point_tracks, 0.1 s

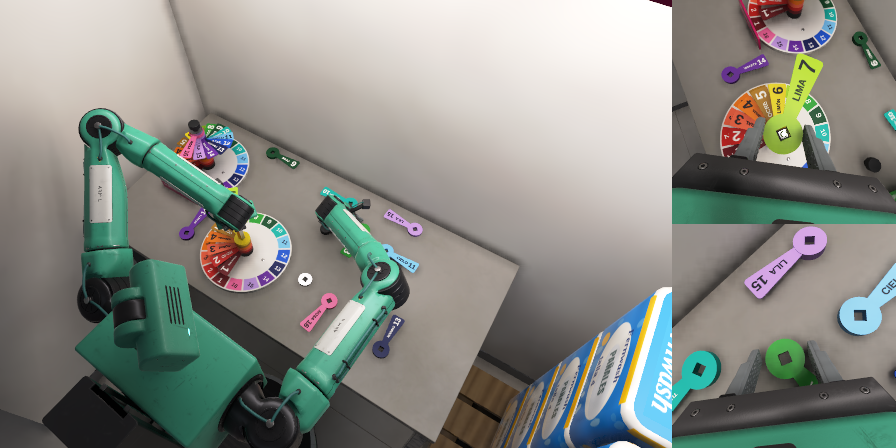R 92 15 1595, 52 27 81, 36 79 -50, 60. L -297 -21 1395, -22 3 97, 91 -35 22, 48. Base. Camera 1371, -1 -54 -84
0: (344.3, 217.3, 1.498)
1: (357.8, 218.1, 1.615)
2: (367.1, 236.9, 1.575)
10: (234.3, 213.7, 1.278)
11: (244.7, 211.9, 1.402)
12: (222.3, 219.9, 1.387)
base: (0.000, 0.000, 0.000)

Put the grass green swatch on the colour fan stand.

0: (344.3, 217.6, 1.499)
1: (358.8, 220.6, 1.611)
2: (366.0, 235.2, 1.580)
10: (235.3, 217.0, 1.291)
11: (244.5, 215.3, 1.415)
12: (224.4, 222.6, 1.401)
